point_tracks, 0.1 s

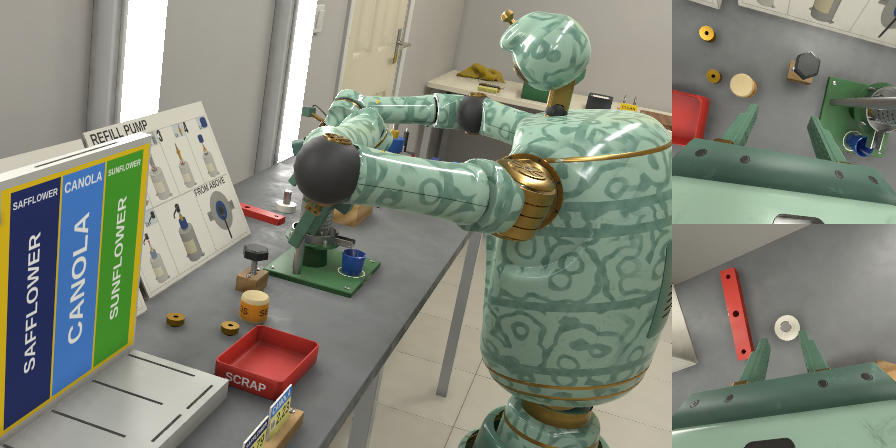R -85 -107 2001, -54 70 46, 45 -22 87, 41. L -54 16 1483, -49 78 40, 34 -25 90, 70. Base. Camera 639, 15 -94 -32
0: (326.3, 138.9, 1.946)
1: (292.3, 179.5, 1.974)
2: (304.9, 175.0, 2.027)
10: (337.7, 177.3, 1.435)
11: (313.4, 225.8, 1.523)
12: (294.1, 239.4, 1.442)
base: (0.000, 0.000, 0.000)

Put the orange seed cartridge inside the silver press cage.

0: (326.3, 138.9, 1.946)
1: (292.3, 179.5, 1.975)
2: (305.0, 175.0, 2.028)
10: (321.0, 193.0, 1.404)
11: (297.8, 242.3, 1.492)
12: (277.2, 256.9, 1.410)
